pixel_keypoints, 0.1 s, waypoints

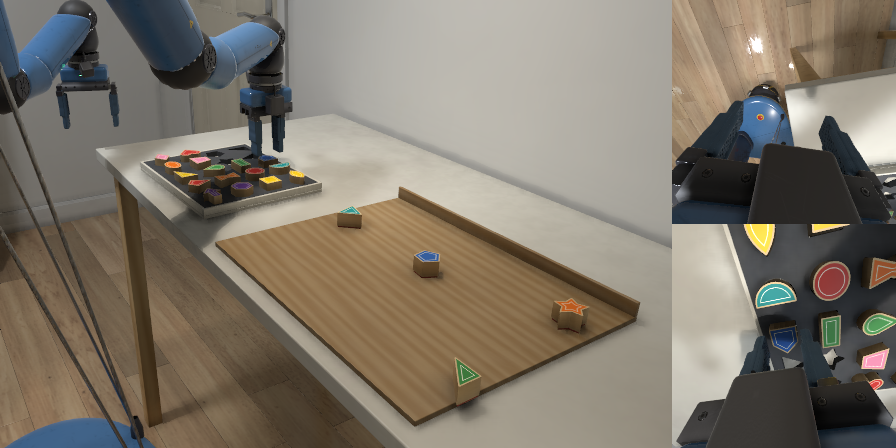R -142 -158 1345, -2 91 41, -82 22 -53, 39. L -551 -232 1468, -2 91 41, 97 -8 22, 94. Base. Camera 462, 2 -91 -41

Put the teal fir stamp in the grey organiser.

R429291497443374497418381497 L249265499283344499230347500 B500500500
